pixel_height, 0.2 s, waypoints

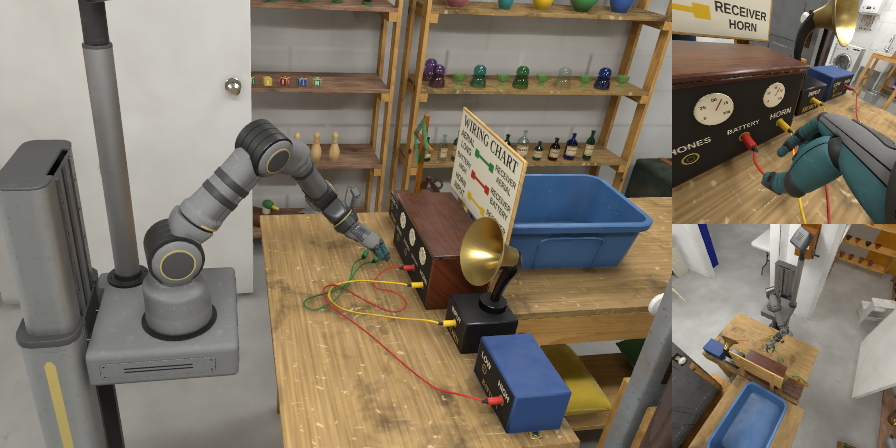R 156 763 1243, 45 83 34, 61 0 -80, 14, tips 13 21 105, 13 58 105, 6 37 62. Base. Camera 847, 3 48 88, 100 -6 0

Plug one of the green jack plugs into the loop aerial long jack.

R371248077501467500501t500499500i500500500m500500500 B500500500
